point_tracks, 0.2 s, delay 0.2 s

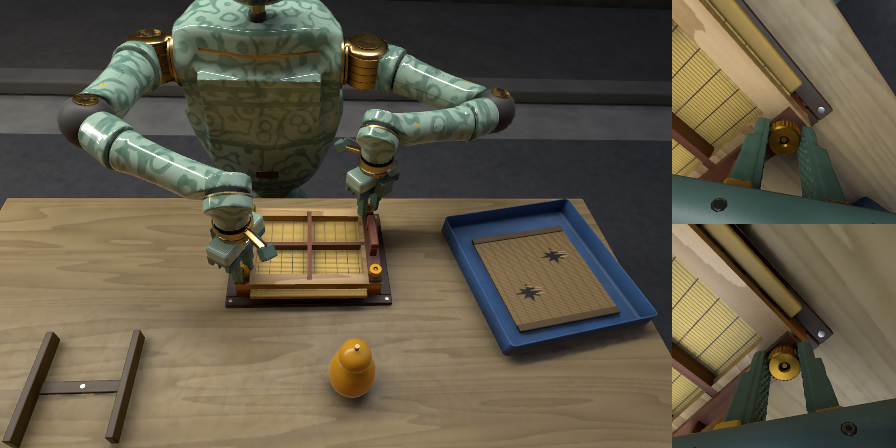R -182 90 863, -4 65 76, -46 66 -59, 25. L 72 -36 988, -5 65 76, 78 -45 44, 25. Base. Camera 800, 5 -65 -76
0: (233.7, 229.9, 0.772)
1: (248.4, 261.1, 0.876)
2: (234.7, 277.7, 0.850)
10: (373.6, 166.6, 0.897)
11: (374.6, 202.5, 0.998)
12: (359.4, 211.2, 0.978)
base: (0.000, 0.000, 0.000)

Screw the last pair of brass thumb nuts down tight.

0: (233.6, 228.7, 0.772)
1: (249.1, 265.2, 0.868)
2: (233.6, 271.5, 0.857)
10: (373.6, 166.4, 0.897)
11: (374.0, 206.0, 0.990)
12: (359.8, 206.6, 0.987)
